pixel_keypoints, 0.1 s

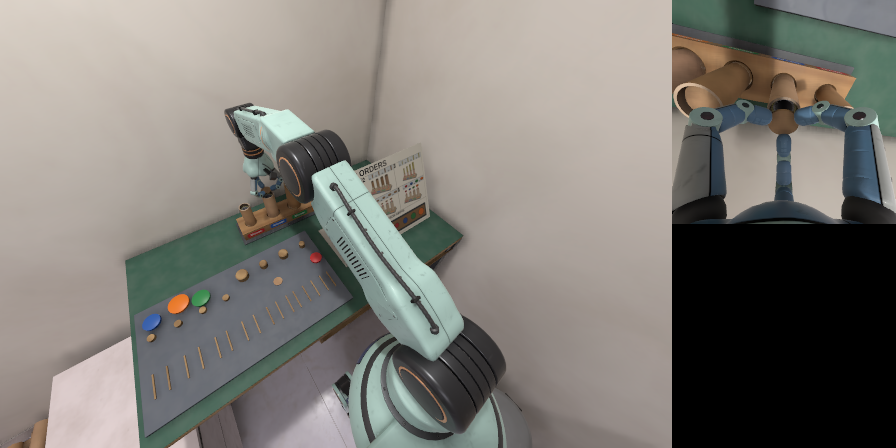R -247 -118 794, 0 63 77, -97 18 -15, 29, tips 0 -23 132, 19 10 132, -20 11 133. Base. Camera 700, 0 -63 -77

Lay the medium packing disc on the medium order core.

R421407502435448500425451503t500503498i495498498m506497498
